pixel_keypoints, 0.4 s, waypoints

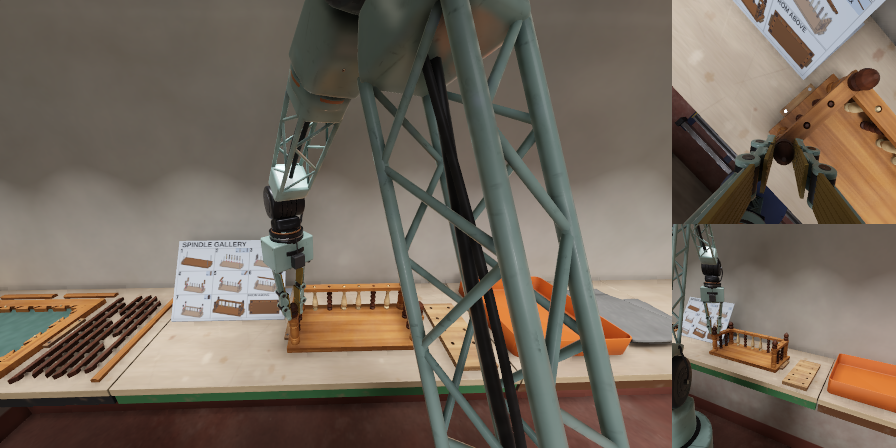R -133 258 687, 0 94 35, 75 -23 62, 27. Base. Head -21 20. Camera 1482, 0 -94 -34

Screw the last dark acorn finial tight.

R453575497453625517460625476 B500500500
